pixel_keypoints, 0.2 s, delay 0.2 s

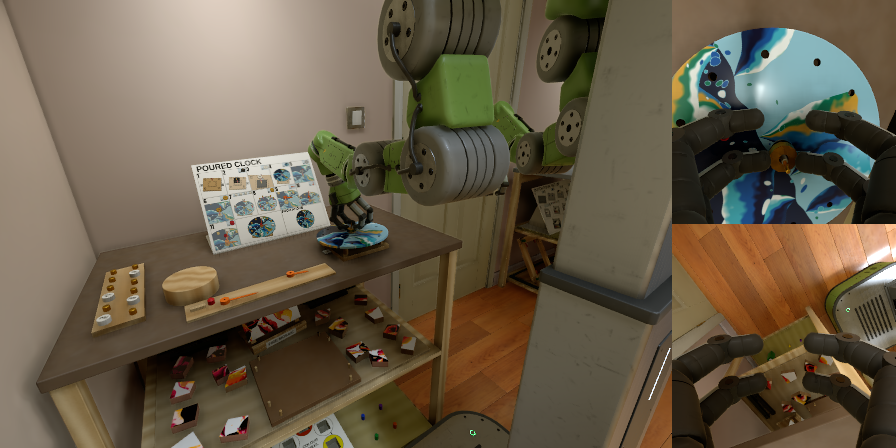R 522 -100 1032, 5 94 34, 1 34 -94, 30, tips 18 -23 131, 18 23 131, -18 23 131, -18 -23 131. L 61 14 901, 36 87 32, 71 -3 -71, 30, tips 18 23 131, 18 -23 131, -18 -18 127, -18 17 126. Base. Camera 1211, -5 -94 -34

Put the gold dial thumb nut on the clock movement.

R655402500647452500654458500t500500500i500500500m500500500r500500500 L506451491526504507511505498t500499500i500500500m500501501r500500501 B500500500
